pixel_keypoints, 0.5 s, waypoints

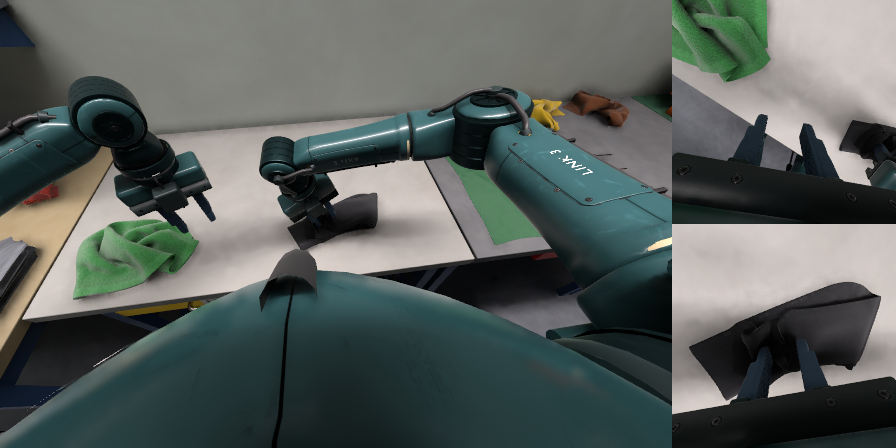R -27 -18 573, 31 41 86, 84 -54 -4, 30. L -261 -8 447, 0 57 82, 84 -44 31, 40. Base. Head -8 55. Camera 1295, 0 -57 -82

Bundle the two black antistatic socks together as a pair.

R451445458464498465485478466 B500500500
